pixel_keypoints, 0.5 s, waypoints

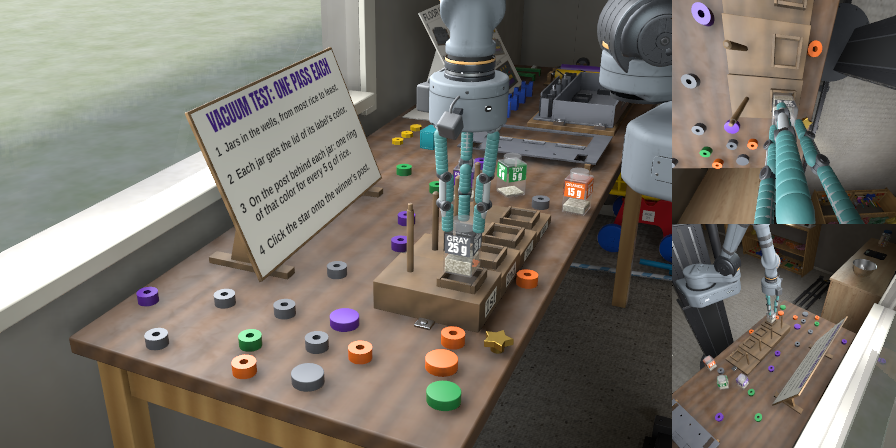R 175 -8 1074, 3 91 41, 94 -17 30, 32. Base. Camera 590, -4 -91 -42

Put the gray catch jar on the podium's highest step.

R629385507611511507640503506
